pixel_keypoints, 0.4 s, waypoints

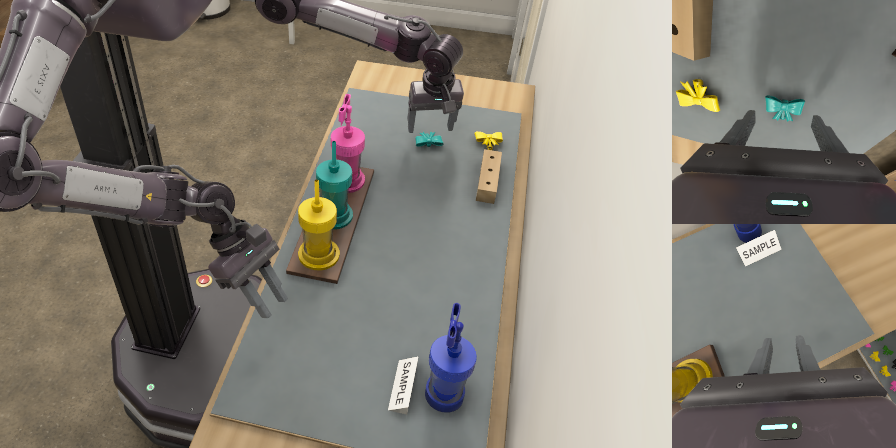R -110 136 1174, 45 82 34, -60 57 -57, 33. L 219 -228 1576, -1 58 82, -100 6 -5, 81. Base. Camera 1823, 1 -71 -71

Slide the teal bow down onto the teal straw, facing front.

R400532500 L600311511571366511614365511 B500500500
